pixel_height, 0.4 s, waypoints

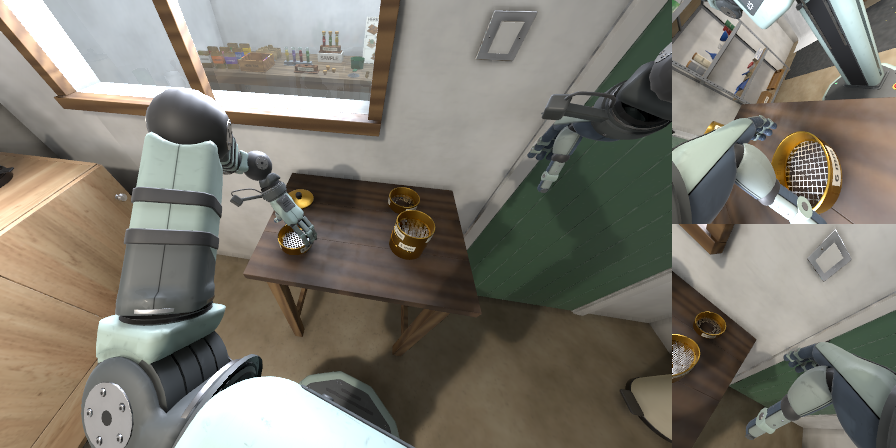R 343 228 314, 0 100 0, 40 0 92, 81, tips 13 -10 103, 18 89 104, 3 90 105, -11 90 102. L -124 501 388, 0 100 0, -78 0 63, 81, tips 13 26 94, 18 -104 94, 3 -105 96, -10 -106 92. Camera 557, 0 77 64, 100 0 0

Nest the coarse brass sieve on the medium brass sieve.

R539167329500500500500 L293234046500500500500t500500500i500500500m500500500r500500500
